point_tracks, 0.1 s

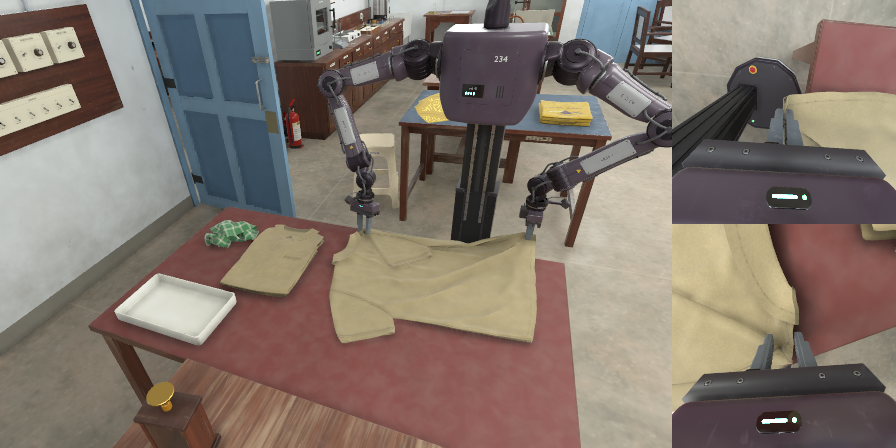R 111 23 1581, -1 92 38, -73 -27 63, 29. L 690 42 1431, 7 83 55, -38 53 -75, 2. Base. Camera 932, -7 -83 -55
0: (364.2, 200.2, 1.535)
1: (367.9, 230.6, 1.565)
2: (358.2, 227.2, 1.596)
10: (534.7, 206.2, 1.364)
11: (527.6, 236.5, 1.422)
12: (527.7, 233.0, 1.439)
base: (0.000, 0.000, 0.000)

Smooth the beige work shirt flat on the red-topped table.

0: (364.4, 197.4, 1.530)
1: (368.2, 228.1, 1.560)
2: (358.1, 224.5, 1.592)
10: (534.7, 206.1, 1.364)
11: (527.6, 236.4, 1.423)
12: (527.7, 233.0, 1.439)
